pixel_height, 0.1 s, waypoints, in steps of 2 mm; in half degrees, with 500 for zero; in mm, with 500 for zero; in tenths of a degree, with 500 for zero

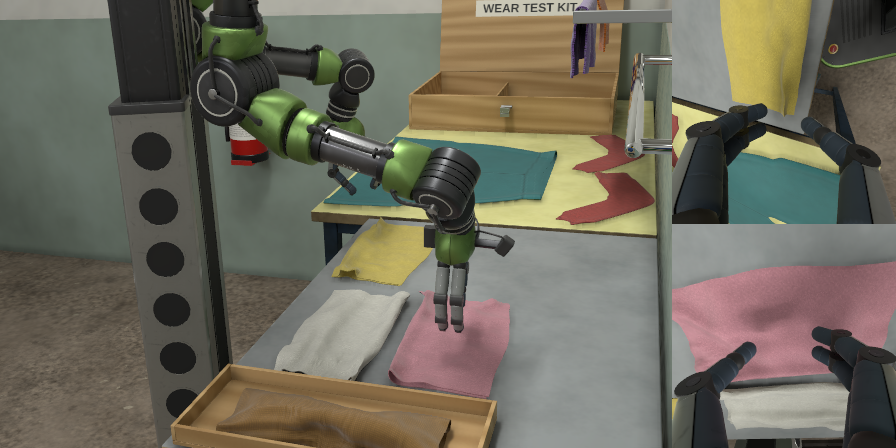R 153 551 1130, 0 100 1, -30 1 -95, 59, tips 0 -39 145, 12 37 146, -12 38 146. L 31 502 1644, 32 94 -11, -89 34 30, 36, tips 0 27 146, 12 -26 146, -12 -26 147. Base. Camera 1405, -2 34 94, 100 5 0

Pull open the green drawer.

R455312425500502500501t500500500i500500500m500500500 L361183451500500501501t500501500i500499501m500499500 B500500500
